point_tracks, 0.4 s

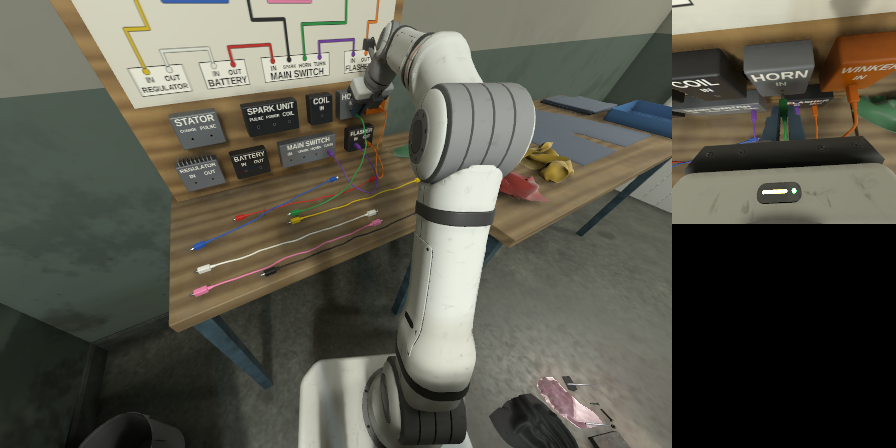R 65 -345 691, -29 16 94, 89 -33 33, 11. Base. Camera 1255, 0 -71 -70
0: (373.5, 81.7, 0.578)
1: (351.7, 111.9, 0.686)
2: (360.2, 110.3, 0.696)
base: (0.000, 0.000, 0.000)

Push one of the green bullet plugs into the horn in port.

0: (370.4, 80.8, 0.587)
1: (350.6, 109.8, 0.697)
2: (356.1, 108.8, 0.704)
